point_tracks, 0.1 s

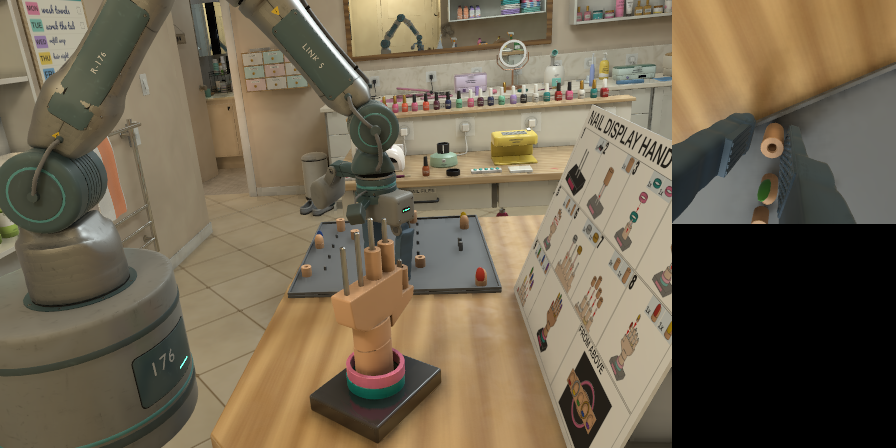R 78 85 909, 9 94 32, -67 -18 72, 28. Camera 1291, -10 -94 -33
0: (376.7, 205.3, 0.870)
1: (392.2, 277.3, 0.891)
2: (371.2, 270.2, 0.926)

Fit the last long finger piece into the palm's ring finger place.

0: (376.8, 205.4, 0.871)
1: (386.0, 275.2, 0.902)
2: (377.2, 272.2, 0.917)
